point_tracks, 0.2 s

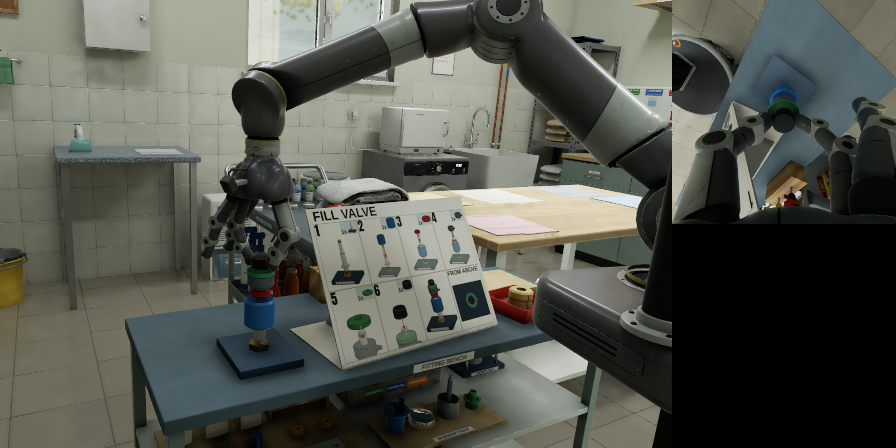R -133 55 947, -5 97 23, -86 -16 48, 28, tips 0 -27 175, 30 97 175, 0 24 178, -30 98 175. Camera 1259, 5 -97 -23
0: (261.0, 187.0, 0.919)
1: (270.4, 256.6, 0.935)
2: (248.9, 251.5, 0.958)
3: (0.000, -0.027, 0.175)
4: (0.030, 0.097, 0.175)
5: (0.000, 0.024, 0.178)
6: (-0.030, 0.098, 0.175)

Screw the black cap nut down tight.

0: (262.2, 186.9, 0.922)
1: (265.0, 256.3, 0.936)
2: (256.4, 251.3, 0.962)
3: (0.000, -0.020, 0.173)
4: (0.030, 0.096, 0.175)
5: (0.000, 0.012, 0.174)
6: (-0.030, 0.097, 0.175)
